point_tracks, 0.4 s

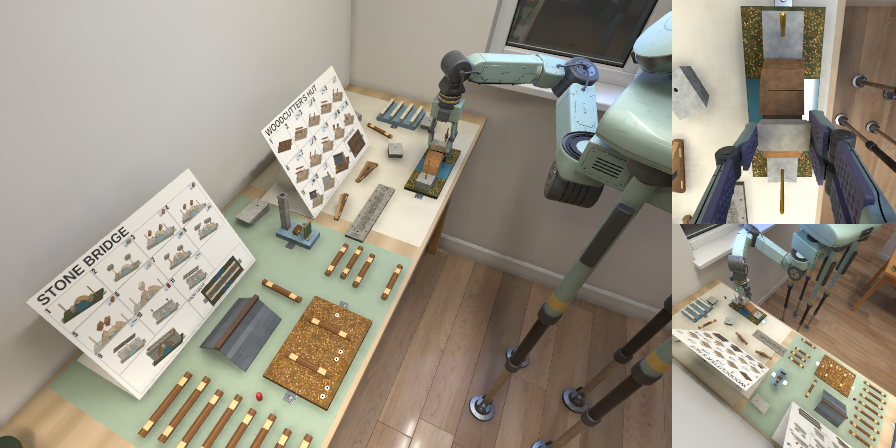R 329 -259 1317, 0 69 72, 89 33 -32, 47. Base. Camera 887, 0 -69 -72
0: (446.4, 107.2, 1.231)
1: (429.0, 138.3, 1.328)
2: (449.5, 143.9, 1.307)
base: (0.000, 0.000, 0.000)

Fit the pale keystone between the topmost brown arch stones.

0: (444.5, 113.6, 1.248)
1: (428.7, 144.2, 1.344)
2: (446.3, 149.2, 1.325)
